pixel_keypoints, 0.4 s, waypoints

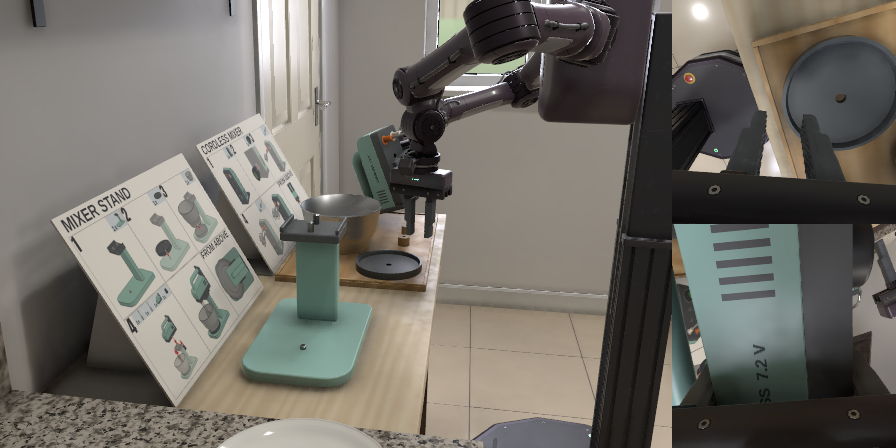R 113 -133 1628, -48 50 -72, 76 -18 -62, 70. L 164 11 1342, 1 95 31, -86 -15 49, 27. Base. Camera 530, 0 -95 -31

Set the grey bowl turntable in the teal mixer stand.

R572402499532429501559432505 L585417500572503500594509500 B500500500
